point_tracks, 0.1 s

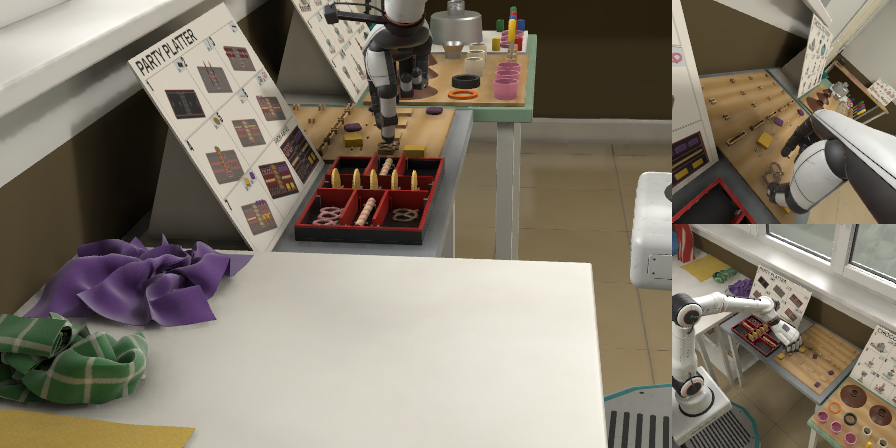R 80 -163 1778, 4 94 35, -10 -34 93, 32, tips 21 29 177, 22 103 178, 9 62 105, -14 57 94, -30 55 85. Base. Camera 1266, -4 -93 -35
0: (381.8, 49.7, 1.736)
1: (386.1, 126.9, 1.754)
2: (381.7, 118.7, 1.802)
3: (0.021, 0.029, 0.177)
4: (0.022, 0.103, 0.178)
5: (0.009, 0.062, 0.105)
6: (-0.014, 0.057, 0.094)
7: (-0.030, 0.055, 0.085)
base: (0.000, 0.000, 0.000)

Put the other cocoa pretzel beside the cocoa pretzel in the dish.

0: (382.1, 52.1, 1.737)
1: (386.3, 129.2, 1.755)
2: (381.9, 121.0, 1.803)
3: (0.022, 0.029, 0.177)
7: (-0.030, 0.056, 0.085)
